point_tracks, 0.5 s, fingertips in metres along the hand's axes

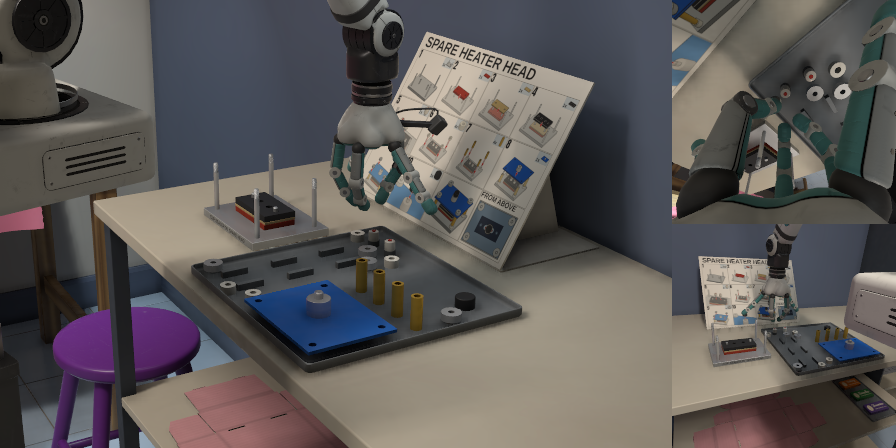R 50 -40 1689, -1 93 35, -87 17 -46, 23, tips 0 -19 146, 111 -36 131, 12 16 146, -11 16 146, -111 -36 131. Base. Camera 645, 1 -93 -36
0: (370.2, 119.4, 1.647)
1: (380.5, 194.3, 1.699)
2: (356.2, 198.6, 1.679)
3 thumb: (0.000, -0.019, 0.146)
4 index: (0.111, -0.036, 0.131)
5 middle: (0.012, 0.016, 0.146)
6 ring: (-0.011, 0.016, 0.146)
7 little: (-0.111, -0.036, 0.131)
base: (0.000, 0.000, 0.000)

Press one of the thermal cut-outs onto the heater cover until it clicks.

0: (374.4, 130.4, 1.649)
1: (384.7, 204.7, 1.702)
2: (361.0, 209.3, 1.682)
4 index: (0.112, -0.036, 0.130)
5 middle: (0.011, 0.016, 0.146)
6 ring: (-0.011, 0.015, 0.147)
7 little: (-0.113, -0.037, 0.128)
